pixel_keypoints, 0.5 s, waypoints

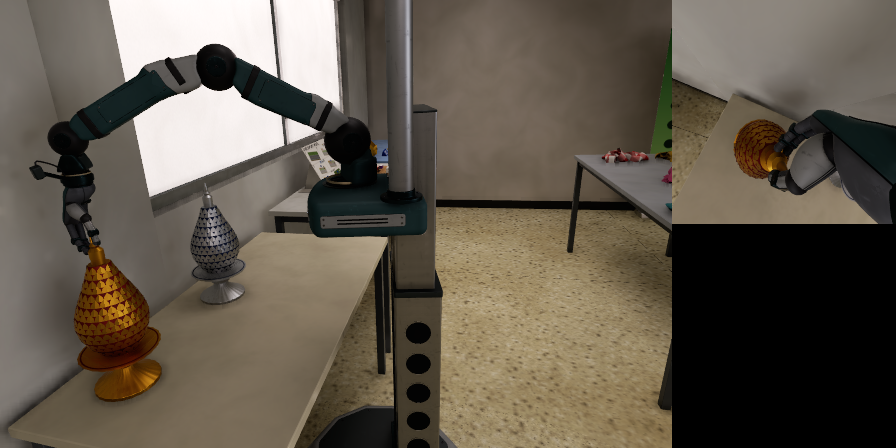R -554 47 952, 51 85 -9, -63 45 63, 27, tips 12 26 123, 24 65 125, 7 71 125. Base. Camera 677, -6 -95 -31

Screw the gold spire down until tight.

R265457533257526509263531501t505516496i499495498m499490497 B500500499
